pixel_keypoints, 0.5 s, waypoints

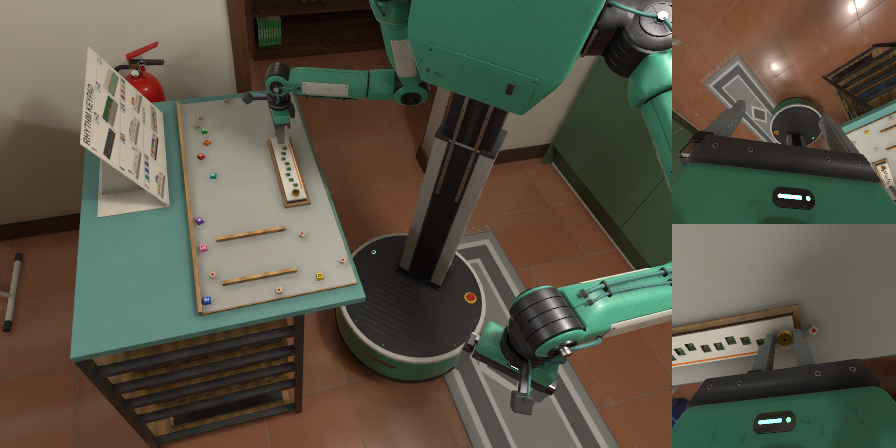R -177 -276 1508, -7 63 78, -25 -76 59, 28. L 263 258 792, -6 63 78, -87 -41 26, 110. Base. Camera 1063, 6 -63 -78

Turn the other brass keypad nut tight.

R443321501451370509436366493 L683684500620702500695759499 B500500500
